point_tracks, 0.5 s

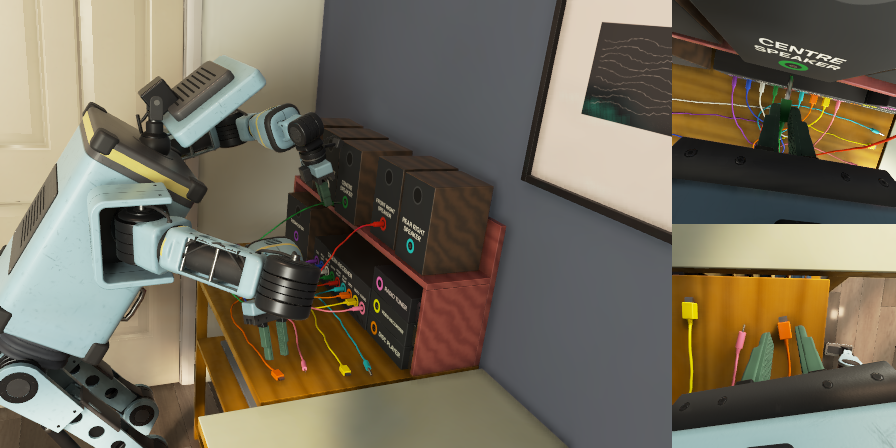R -130 280 1344, 14 99 4, -78 14 -61, 28. L -26 -64 1658, 24 85 46, 41 34 -85, 11. Base. Camera 1537, 9 -94 -33
0: (267.4, 296.8, 1.339)
1: (284.7, 348.0, 1.359)
2: (266.0, 353.8, 1.329)
10: (313.8, 159.4, 1.603)
11: (327.6, 201.2, 1.645)
12: (323.0, 197.6, 1.671)
base: (0.000, 0.000, 0.000)

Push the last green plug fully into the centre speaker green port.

0: (267.4, 296.9, 1.340)
1: (284.7, 348.0, 1.359)
2: (266.1, 353.8, 1.330)
10: (314.1, 159.3, 1.603)
11: (327.2, 200.4, 1.650)
12: (324.2, 198.2, 1.667)
